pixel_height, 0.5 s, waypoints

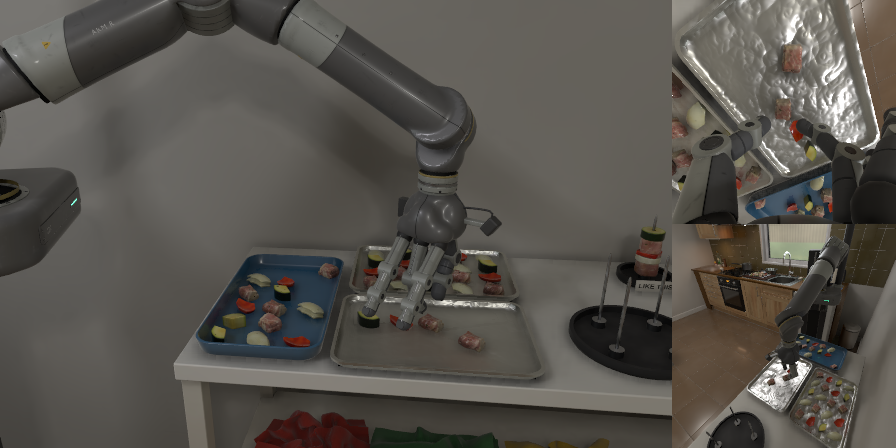R 149 427 819, -2 100 -2, -63 -3 -77, 34, tips 0 -30 176, 30 124 157, 0 27 178, -30 125 157. Base. Camera 491, 0 35 94, 100 1 0

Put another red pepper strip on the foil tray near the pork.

R328262074497513503501t500501500i500499500m500500500r500500500 B500500500
